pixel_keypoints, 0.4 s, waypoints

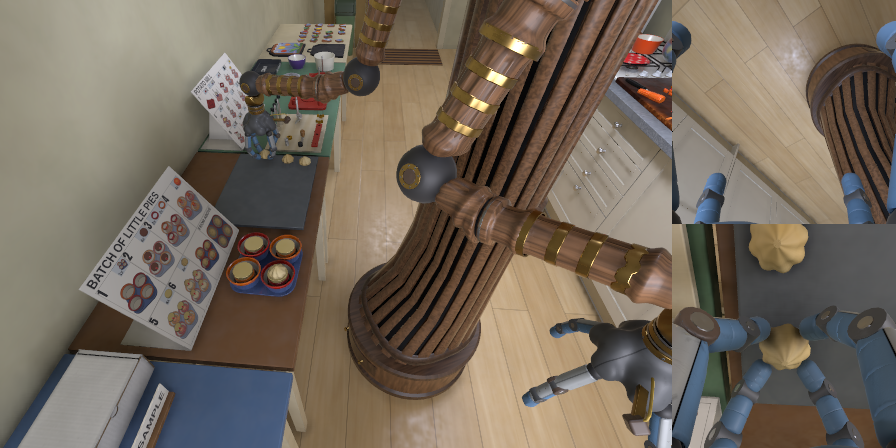R -291 -294 1378, 1 69 72, -71 51 -48, 43, tips 0 -31 179, 33 0 179, 0 32 178, -32 0 178. L 439 286 573, 1 70 72, -100 8 -6, 195, tips 0 110 179, 110 0 179, 0 -110 179, -110 0 179. Base. Camera 841, -1 -70 -72

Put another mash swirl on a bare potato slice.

R419339442430378444420385448t500503498i494500498m500494498r505500498 L799706500 B500500500
